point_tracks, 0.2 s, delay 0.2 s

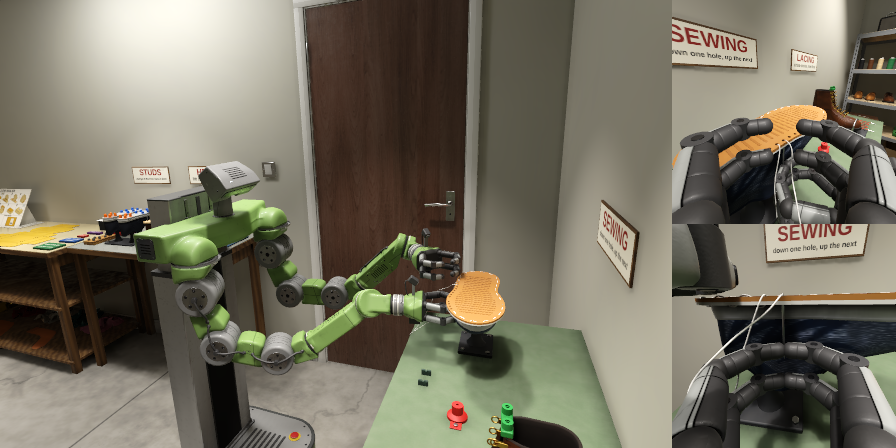R 337 232 1134, 97 1 -22, -22 25 -94, 0, tips 18 -5 131, 18 7 131, -18 6 131, -18 -5 131. L 316 129 1146, 35 21 -91, -94 13 -33, 22, tips 18 19 131, 18 -19 131, -18 -19 131, -18 19 131. Base. Camera 1444, -5 -97 -24
0: (413.2, 304.9, 1.161)
1: (457.3, 305.7, 1.143)
2: (457.8, 308.9, 1.124)
3: (0.018, -0.005, 0.131)
4: (0.018, 0.007, 0.131)
5: (-0.018, 0.006, 0.131)
6: (-0.018, -0.005, 0.131)
10: (424.9, 256.9, 1.255)
11: (442.0, 270.6, 1.139)
12: (454.9, 268.0, 1.153)
13: (0.018, 0.019, 0.131)
14: (0.018, -0.019, 0.131)
15: (-0.018, -0.019, 0.131)
16: (-0.018, 0.019, 0.131)
base: (0.000, 0.000, 0.000)

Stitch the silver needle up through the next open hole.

0: (402.3, 317.3, 1.144)
1: (446.8, 318.1, 1.129)
2: (447.3, 320.6, 1.109)
3: (0.018, -0.001, 0.129)
4: (0.018, 0.001, 0.128)
5: (-0.018, -0.001, 0.128)
6: (-0.018, 0.001, 0.128)
10: (412.6, 251.6, 1.315)
11: (428.8, 263.8, 1.200)
12: (439.4, 261.7, 1.212)
13: (0.018, 0.016, 0.130)
14: (0.018, -0.017, 0.131)
15: (-0.018, -0.017, 0.130)
16: (-0.018, 0.017, 0.130)
